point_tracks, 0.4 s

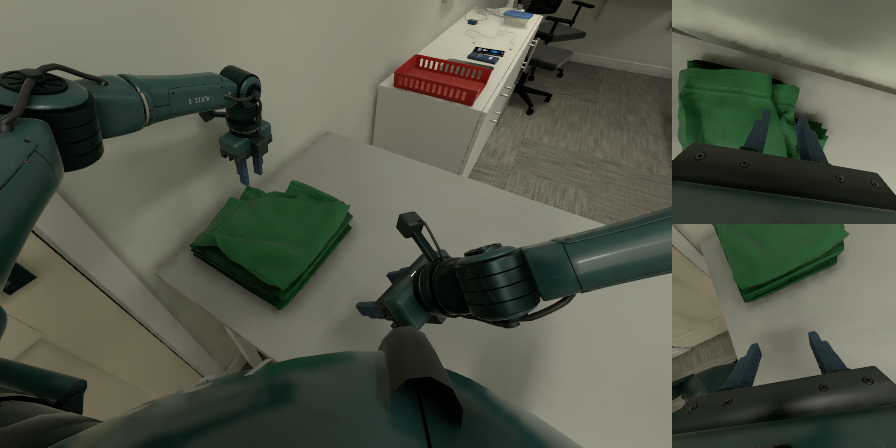R 71 110 473, -41 25 88, 70 -53 48, 67. L -200 -117 702, -11 64 76, 51 -62 60, 36. Base. Head 12 48. Camera 1356, 0 -67 -74
0: (431.5, 286.9, 0.368)
1: (361.4, 309.8, 0.452)
2: (395.7, 275.0, 0.494)
10: (244.5, 128.9, 0.610)
11: (258.3, 167.5, 0.719)
12: (242.2, 179.8, 0.685)
base: (0.000, 0.000, 0.000)
head: (0.209, 0.839)

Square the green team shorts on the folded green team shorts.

10: (237.7, 142.8, 0.608)
11: (252.3, 175.4, 0.721)
12: (237.4, 189.0, 0.692)
head: (0.210, 0.838)
